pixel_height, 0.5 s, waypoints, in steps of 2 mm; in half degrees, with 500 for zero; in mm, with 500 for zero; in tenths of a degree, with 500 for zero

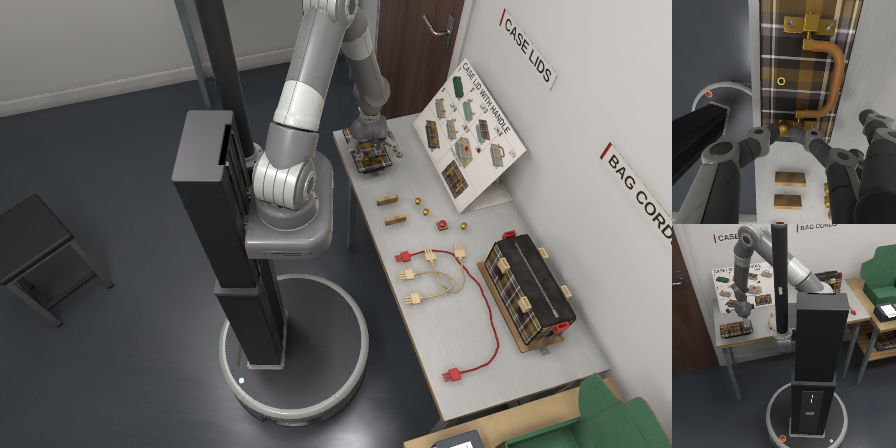R 95 1264 1098, 0 100 1, 96 0 28, 11, tips 0 -18 176, 30 104 171, 0 16 178, -30 104 171. Base. Camera 2164, -1 84 54, 100 1 0

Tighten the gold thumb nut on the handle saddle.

R366154450499622500489t500504499i500500500m500494498r500500500 B500500500
